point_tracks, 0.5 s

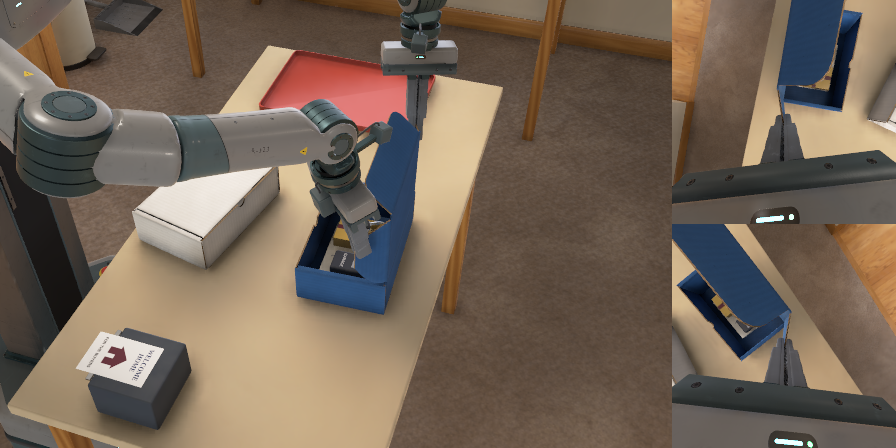R 39 36 1276, 21 62 76, 47 62 -63, 2. L 145 -169 1485, 0 86 51, -100 2 -3, 2. Base. Camera 1106, -1 -71 -70
0: (344.7, 197.4, 1.185)
1: (356.5, 241.6, 1.283)
2: (363.3, 250.5, 1.269)
10: (417.1, 68.7, 1.424)
11: (408.0, 131.3, 1.485)
12: (419.9, 131.0, 1.486)
base: (0.000, 0.000, 0.000)

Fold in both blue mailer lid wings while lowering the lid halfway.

0: (332.6, 183.0, 1.213)
1: (352.9, 232.0, 1.302)
2: (353.9, 240.8, 1.287)
10: (394.8, 72.2, 1.420)
11: (395.2, 135.4, 1.479)
12: (404.7, 132.1, 1.486)
